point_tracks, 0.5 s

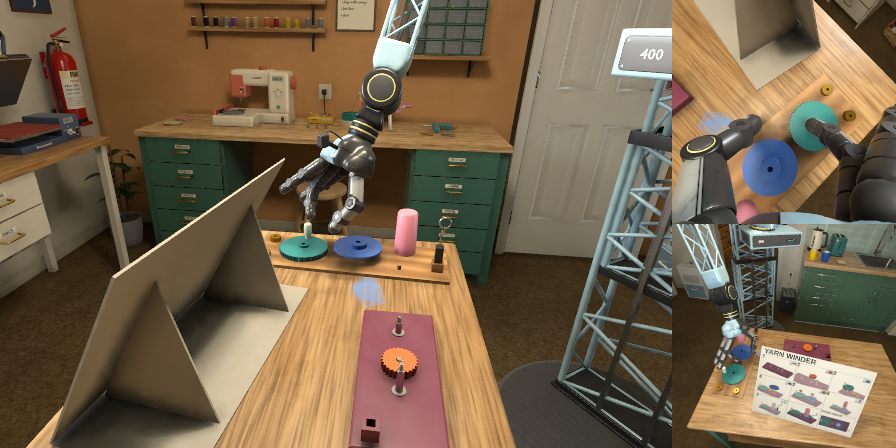R -25 -16 886, -43 90 10, -60 -36 71, 58, tips 0 -42 175, 30 124 157, 0 40 178, -30 124 157. Camera 463, 2 -91 -40
0: (347.6, 162.8, 0.874)
1: (334.1, 222.0, 0.858)
2: (312.2, 208.8, 0.914)
3: (0.000, -0.042, 0.175)
4: (0.030, 0.124, 0.157)
5: (0.000, 0.040, 0.178)
6: (-0.030, 0.124, 0.157)

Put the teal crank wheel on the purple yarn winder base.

0: (338.5, 164.5, 0.980)
1: (317.7, 213.5, 0.951)
2: (302.0, 202.2, 1.013)
4: (0.030, 0.125, 0.157)
6: (-0.030, 0.125, 0.157)
